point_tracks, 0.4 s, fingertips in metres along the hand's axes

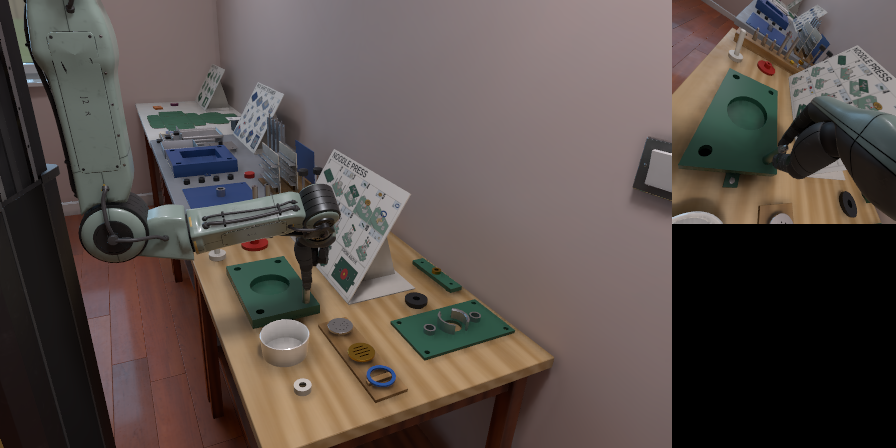R -66 125 1080, -3 91 42, -5 -42 91, 3, tips 20 41 149, 21 72 150, 8 54 76, -14 52 68. Base. Camera 1397, 3 -91 -40
0: (306.6, 230.4, 1.029)
1: (306.2, 280.5, 1.069)
2: (306.2, 275.1, 1.090)
3 thumb: (0.020, 0.041, 0.149)
4 index: (0.021, 0.072, 0.150)
5 middle: (0.008, 0.054, 0.076)
6 ring: (-0.014, 0.052, 0.068)
base: (0.000, 0.000, 0.000)

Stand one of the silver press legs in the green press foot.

0: (306.7, 234.9, 1.034)
1: (306.4, 284.2, 1.075)
2: (306.4, 279.5, 1.093)
3 thumb: (0.021, 0.053, 0.145)
4 index: (0.023, 0.061, 0.146)
5 middle: (0.008, 0.053, 0.076)
6 ring: (-0.014, 0.051, 0.068)
